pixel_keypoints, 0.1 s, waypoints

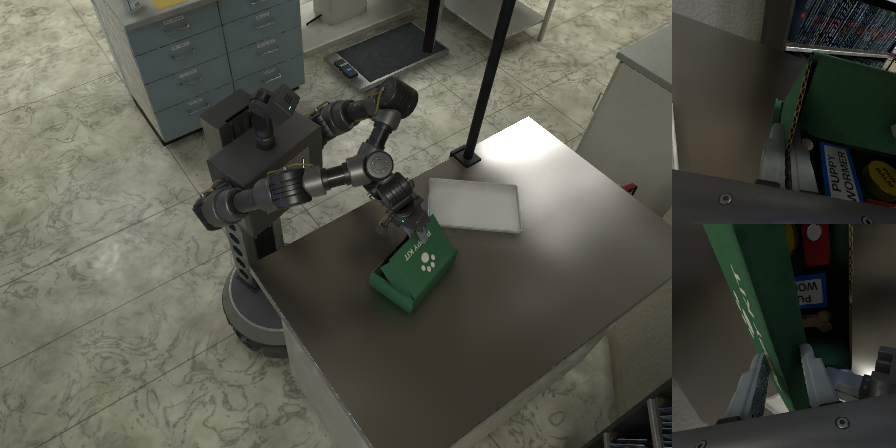R 236 36 1559, 40 60 70, -71 -28 65, 31. L 283 18 1645, 73 67 -14, -64 61 -46, 2. Base. Camera 1423, -1 -60 -80

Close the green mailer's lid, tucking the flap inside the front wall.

R567482503586523505574516502 L562468498591509500593505498 B500500500
